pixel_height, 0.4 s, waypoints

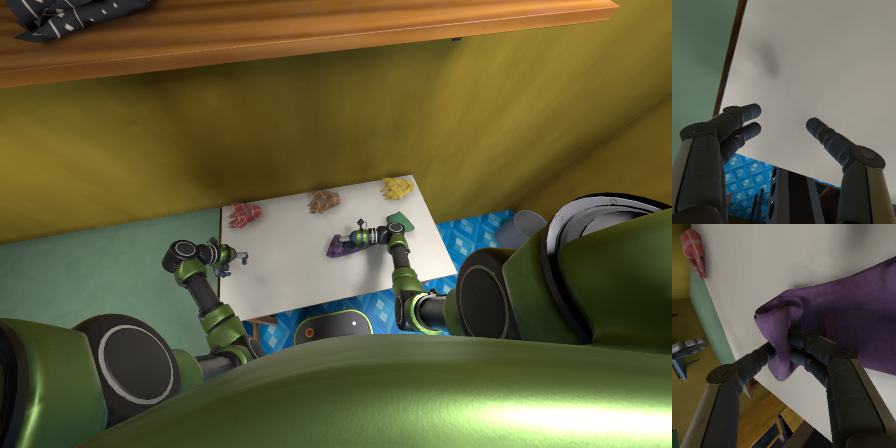R 16 895 354, -74 68 -1, 68 74 1, 6, tips 0 -13 146, 12 10 146, -12 11 146. L -384 839 244, 0 100 0, 85 0 53, 50, tips 0 34 145, 12 -33 146, -12 -33 146. Base. Head -11 63. Camera 945, 0 89 45, 100 0 0

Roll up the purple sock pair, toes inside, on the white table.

R342244042499484510495t500526486i500481491m500483492 L235266106500500500501t500500500i500500500m500500500 B500500500 E500500
